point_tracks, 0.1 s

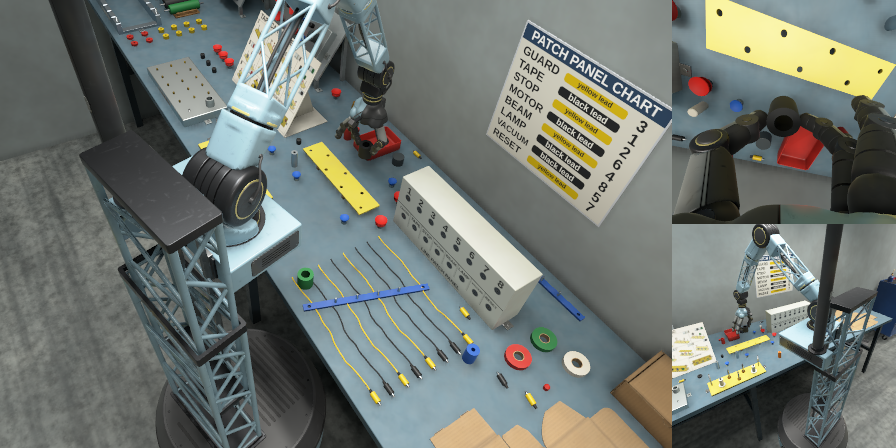R 99 -263 1676, -6 64 76, -73 -55 41, 41, tips 0 -34 176, 30 96 176, 0 30 178, -30 95 176. Base. Camera 1228, 6 -65 -76
0: (369.0, 113.7, 1.584)
1: (372.0, 147.7, 1.663)
2: (358.2, 138.7, 1.688)
3: (0.000, -0.034, 0.176)
4: (0.030, 0.096, 0.176)
5: (0.000, 0.030, 0.178)
6: (-0.030, 0.095, 0.176)
base: (0.000, 0.000, 0.000)

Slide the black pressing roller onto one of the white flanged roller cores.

0: (348.5, 109.8, 1.583)
1: (350.6, 143.0, 1.665)
2: (340.4, 136.2, 1.684)
3: (0.000, -0.023, 0.173)
4: (0.030, 0.095, 0.176)
5: (0.000, 0.014, 0.173)
6: (-0.030, 0.094, 0.176)
